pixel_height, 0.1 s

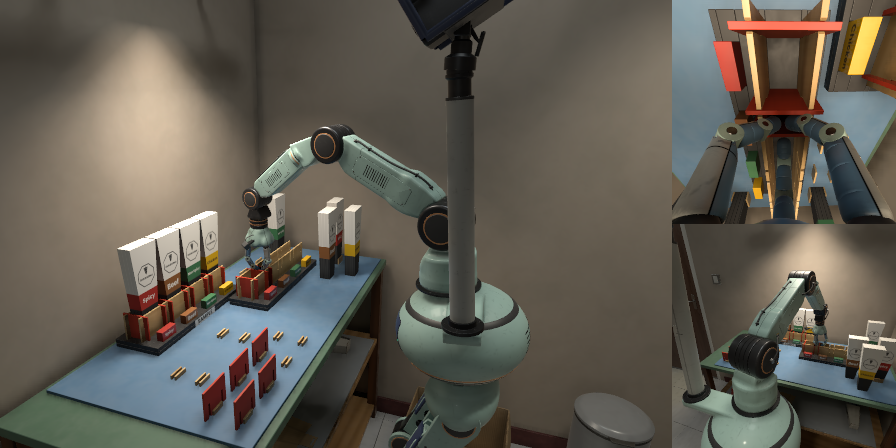R -249 590 1423, 0 100 5, -65 -4 76, 15, tips 0 -13 146, 11 4 146, -20 11 146. Base. Camera 693, 0 29 96, 100 -1 0

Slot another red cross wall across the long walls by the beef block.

R260267100500500499507t500490504i499503502m500500500 B500500500
